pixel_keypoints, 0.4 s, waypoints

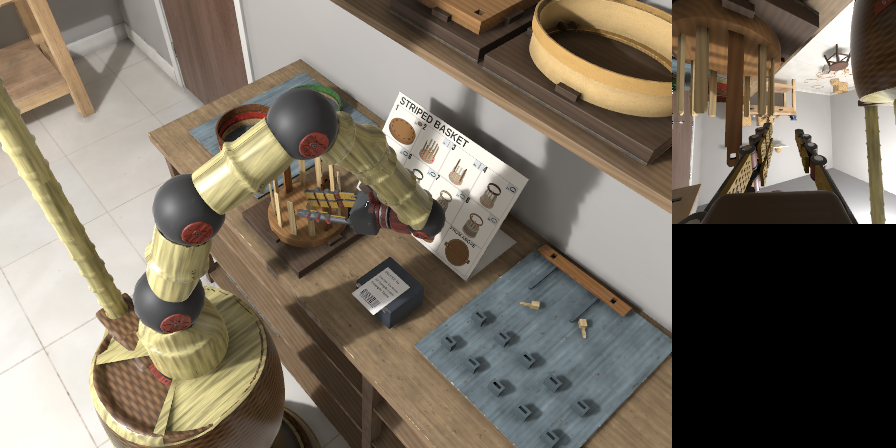R -57 -41 1345, -87 -11 47, -39 74 -55, 36. Base. Camera 1223, -3 -64 -77

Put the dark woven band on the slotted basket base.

R485433497440452485440476484 B500500500
